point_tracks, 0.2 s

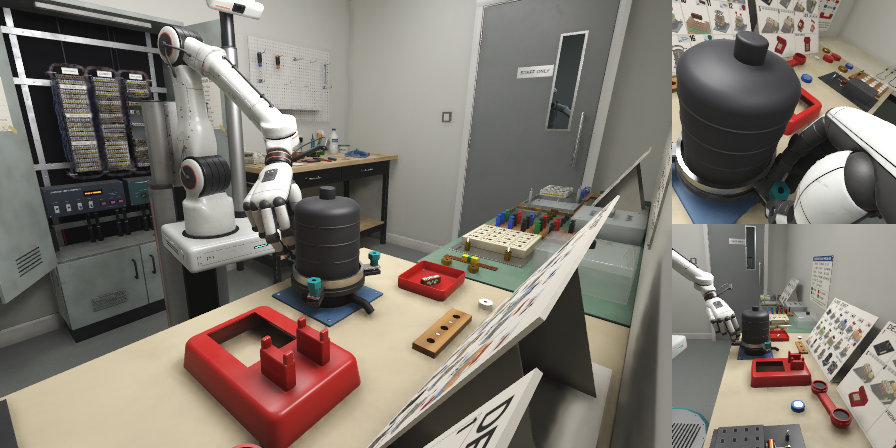R -96 49 790, 24 95 21, -28 28 -92, 16, tips 21 48 177, 34 86 178, 9 86 178, -14 57 90, -30 55 81. Base. Camera 361, 1 -96 -29
0: (278.5, 193.8, 0.764)
1: (296.0, 242.1, 0.806)
2: (289.6, 247.5, 0.773)
3: (0.021, 0.048, 0.177)
4: (0.034, 0.086, 0.178)
5: (0.009, 0.086, 0.178)
6: (-0.014, 0.057, 0.090)
7: (-0.030, 0.055, 0.081)
base: (0.000, 0.000, 0.000)

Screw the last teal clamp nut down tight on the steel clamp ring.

0: (279.1, 193.2, 0.766)
1: (295.1, 243.0, 0.799)
2: (290.7, 246.0, 0.780)
3: (0.025, 0.081, 0.165)
4: (0.031, 0.070, 0.172)
5: (0.008, 0.071, 0.171)
6: (-0.014, 0.057, 0.086)
7: (-0.029, 0.056, 0.077)
